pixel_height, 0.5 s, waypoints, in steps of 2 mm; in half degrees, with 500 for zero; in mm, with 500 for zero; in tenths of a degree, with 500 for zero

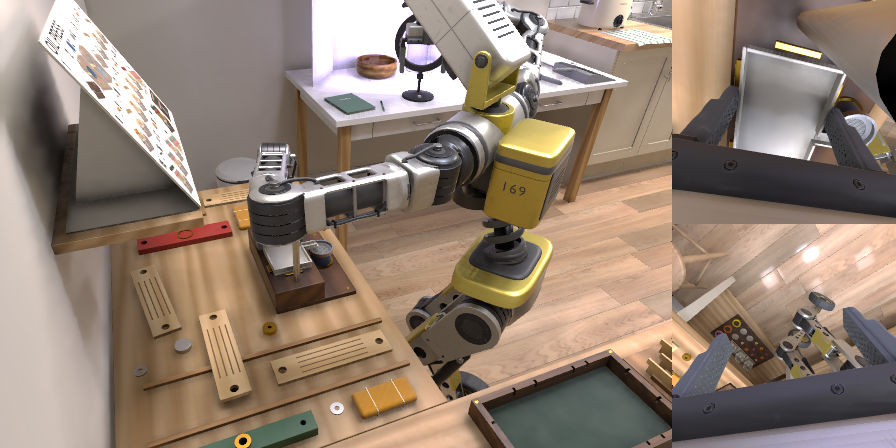R 258 408 1415, 0 100 0, 100 0 4, 110. L -119 657 906, 0 100 -1, 93 0 38, 85. Base. Camera 1539, 1 56 83, 100 -2 0

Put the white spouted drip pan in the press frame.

R422068566 L279235445502500502493 B500500500
